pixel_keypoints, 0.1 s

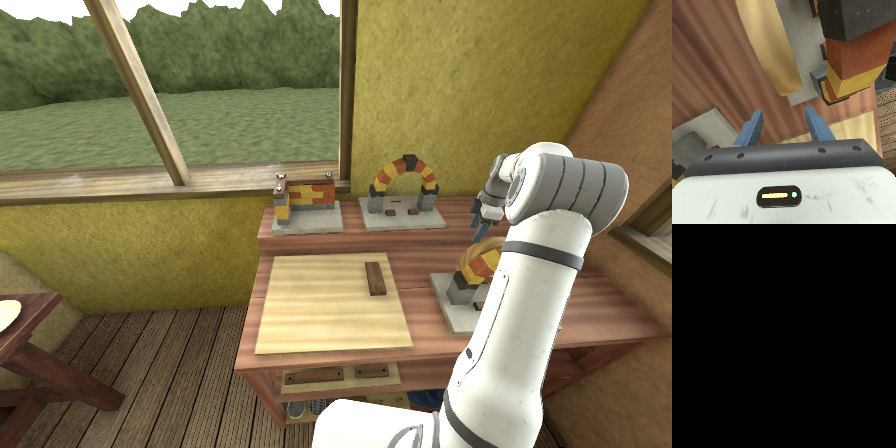R 454 25 768, -1 76 65, -29 62 -73, 60. Base. Head 8 39. Camera 753, 0 -77 -63

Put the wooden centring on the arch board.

R672461477651496480660520475 B500500500
